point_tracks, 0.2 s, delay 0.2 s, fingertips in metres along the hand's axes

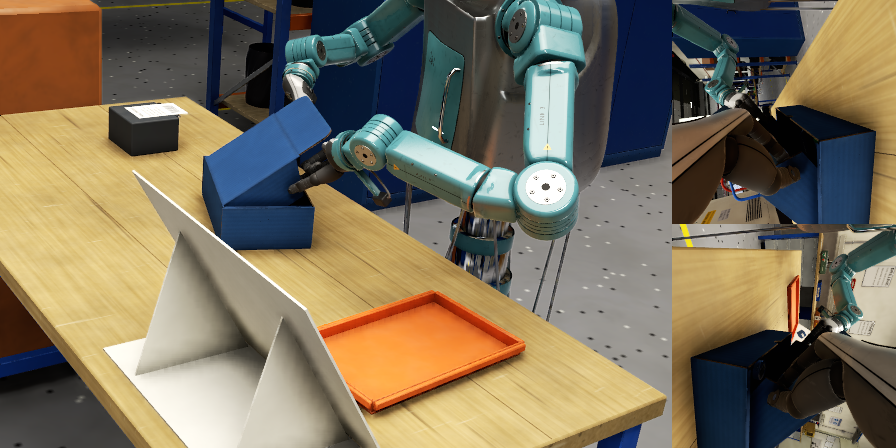R -121 -158 1961, -65 74 -17, 56 32 -76, 0, tips 16 39 124, 17 54 125, 6 45 63. L -69 -66 1763, -79 50 35, -11 45 -89, 0, tips 16 -40 124, 16 -54 125, 6 -45 63. Base. Camera 765, 9 -91 -40
0: (313.0, 95.8, 1.982)
1: (269.2, 139.2, 1.969)
2: (274.5, 141.9, 1.953)
3 thumb: (0.016, 0.039, 0.124)
4 index: (0.017, 0.054, 0.125)
5 middle: (0.006, 0.045, 0.063)
10: (350.4, 148.2, 1.721)
11: (293.9, 186.9, 1.754)
12: (295.6, 182.1, 1.772)
13 thumb: (0.016, -0.040, 0.124)
14 index: (0.016, -0.054, 0.125)
15 middle: (0.006, -0.045, 0.063)
base: (0.000, 0.000, 0.000)

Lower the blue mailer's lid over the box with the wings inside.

0: (315.2, 105.0, 1.997)
1: (270.0, 145.7, 1.976)
2: (275.9, 148.7, 1.961)
3 thumb: (0.013, 0.044, 0.123)
4 index: (0.018, 0.047, 0.123)
5 middle: (0.006, 0.045, 0.064)
10: (354.8, 161.7, 1.727)
11: (295.4, 195.3, 1.760)
12: (297.7, 190.6, 1.778)
13 thumb: (0.014, -0.045, 0.122)
14 index: (0.017, -0.048, 0.123)
15 middle: (0.006, -0.045, 0.064)
